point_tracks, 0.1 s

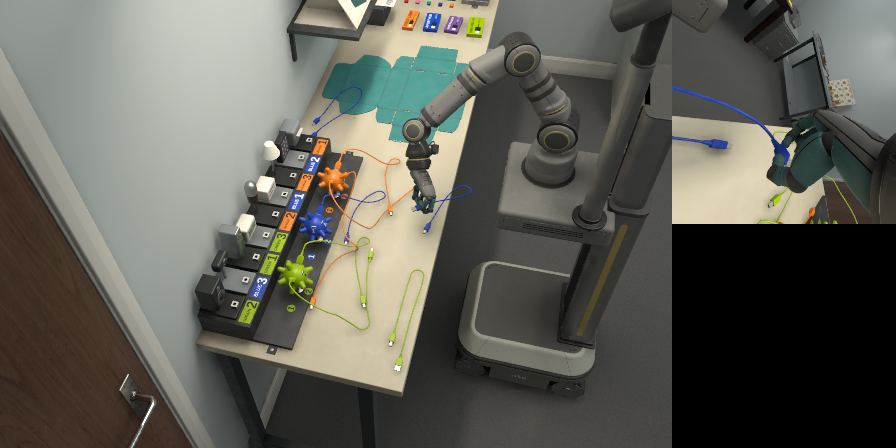R 227 -41 1818, -21 72 66, 41 68 -61, 6, tips 15 26 90, 15 50 91, 6 38 53. Base. Camera 1491, -7 -64 -77
0: (432.0, 174.2, 1.738)
1: (416.1, 204.9, 1.826)
2: (420.7, 211.2, 1.810)
3: (0.015, 0.026, 0.090)
4: (0.015, 0.050, 0.091)
5: (0.006, 0.038, 0.053)
base: (0.000, 0.000, 0.000)

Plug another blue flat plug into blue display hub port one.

0: (432.4, 157.4, 1.713)
1: (416.4, 186.5, 1.807)
2: (417.6, 191.9, 1.794)
3: (0.015, 0.032, 0.088)
4: (0.016, 0.045, 0.088)
